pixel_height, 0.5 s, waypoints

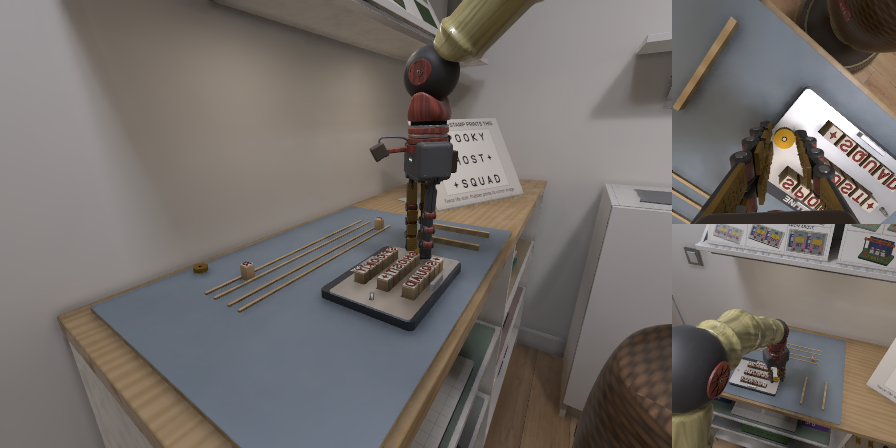R 149 209 521, 1 100 0, 7 0 -100, 28. Camera 261, -1 31 95, 100 3 0

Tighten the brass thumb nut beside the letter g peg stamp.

R421243052499377500484
